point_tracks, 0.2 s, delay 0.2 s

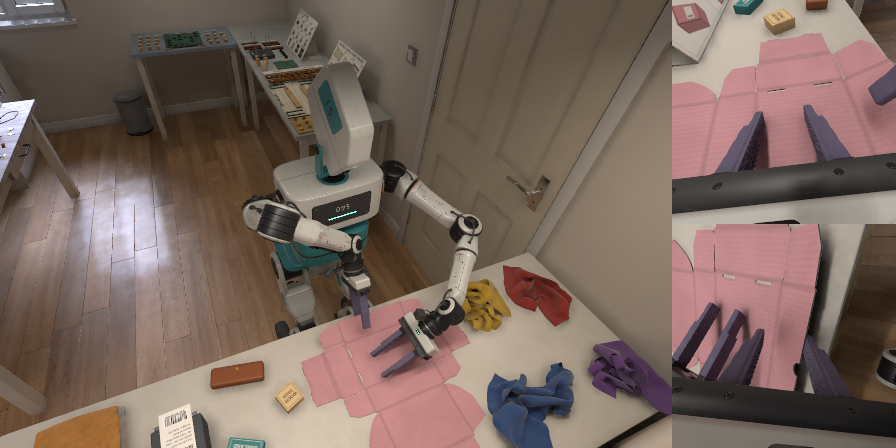R 82 303 1148, 17 94 30, -35 -23 91, 56. L 132 413 1070, -75 64 18, -39 -64 66, 56. Base. Camera 1054, 2 -72 -69
0: (355.3, 284.6, 1.113)
1: (366.0, 324.0, 1.114)
2: (356.1, 312.8, 1.183)
10: (411.5, 338.8, 1.048)
11: (373.7, 351.0, 1.095)
12: (385.8, 374.2, 1.045)
base: (0.000, 0.000, 0.000)

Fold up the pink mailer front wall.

0: (362.2, 291.9, 1.070)
1: (369.3, 329.2, 1.096)
2: (361.3, 318.5, 1.144)
10: (409.7, 341.8, 1.066)
11: (373.5, 353.7, 1.118)
12: (385.2, 376.6, 1.067)
